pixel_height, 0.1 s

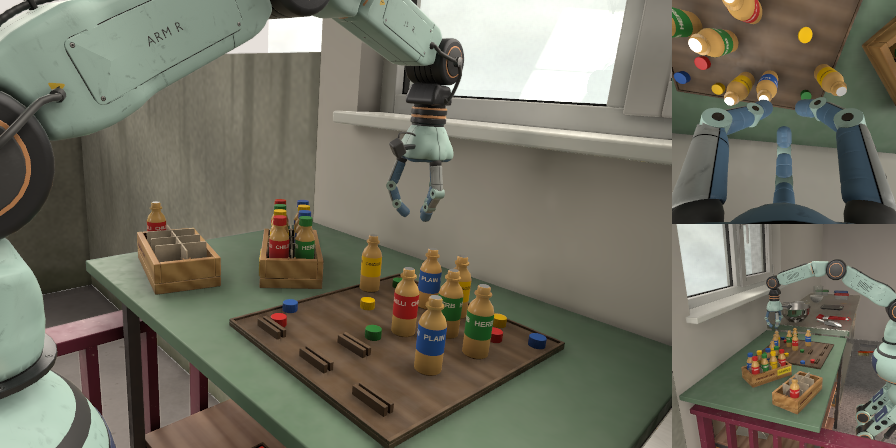R 158 198 869, 0 100 0, -35 0 94, 30, tips 0 -23 146, 20 11 146, -20 12 146. Base. Camera 382, 1 26 97, 100 -6 0

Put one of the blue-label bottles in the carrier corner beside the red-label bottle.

R433227156500497499501t500500500i501500500m500500500 B500500500
